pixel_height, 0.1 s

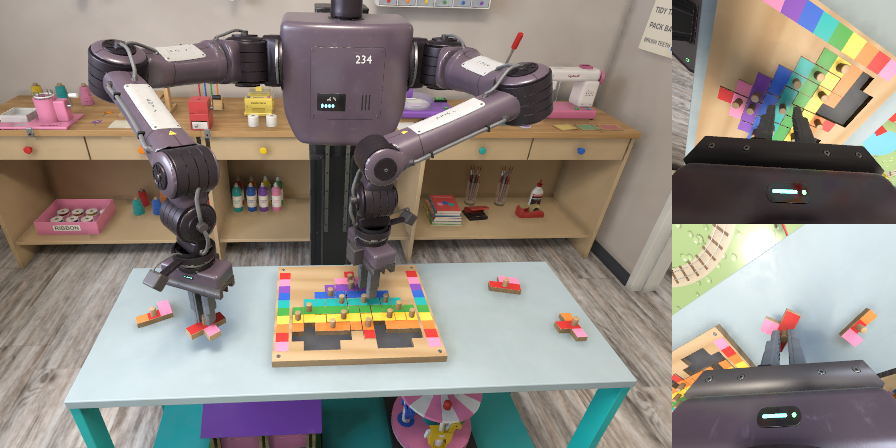R -219 571 589, 0 100 0, -94 0 33, 11. L 82 593 705, 0 100 0, 43 0 -91, 24. Base. Camera 651, 2 53 85, 100 -3 0

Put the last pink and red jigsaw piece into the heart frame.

R241314079500513500489 L382281065500492501500 B500500500
